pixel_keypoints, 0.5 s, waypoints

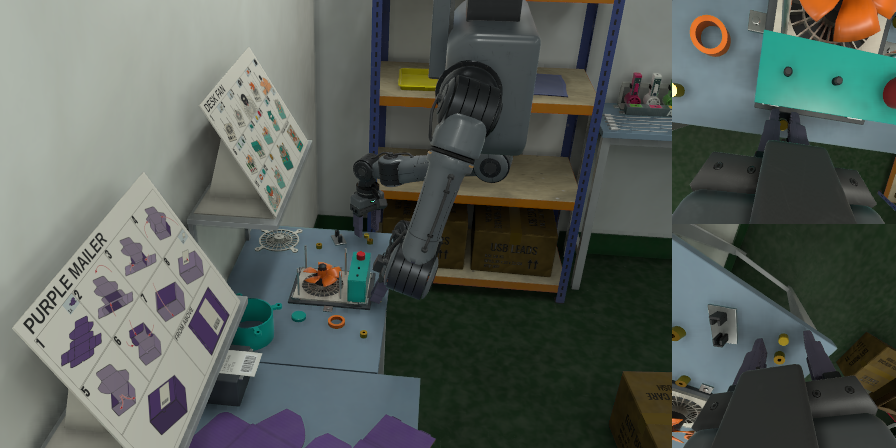R 94 15 2137, 0 86 51, 80 -31 51, 54. L 108 189 1862, -37 77 52, 14 -51 85, 15. Base. Camera 1134, 0 -86 -51

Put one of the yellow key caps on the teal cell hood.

R530454500 L559545495541591494540599497 B500500500
